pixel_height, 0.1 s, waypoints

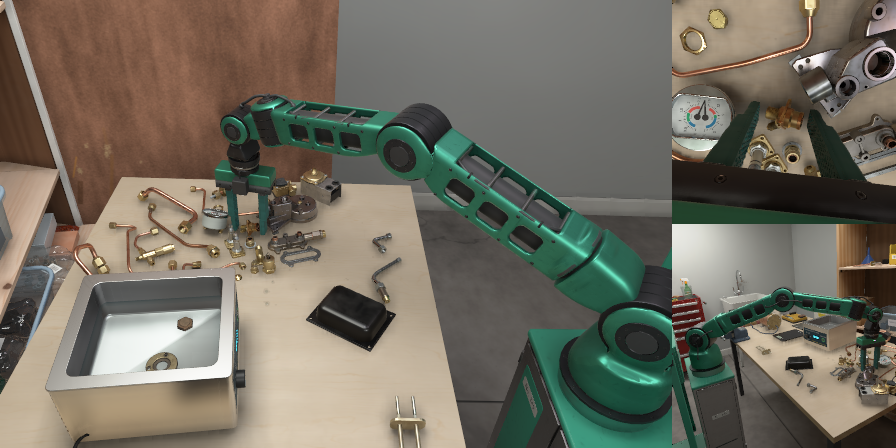R -176 812 1018, 0 100 0, 98 0 -20, 60. Camera 830, 3 62 79, 100 -4 0

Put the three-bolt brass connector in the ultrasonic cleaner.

R249226016500502500500
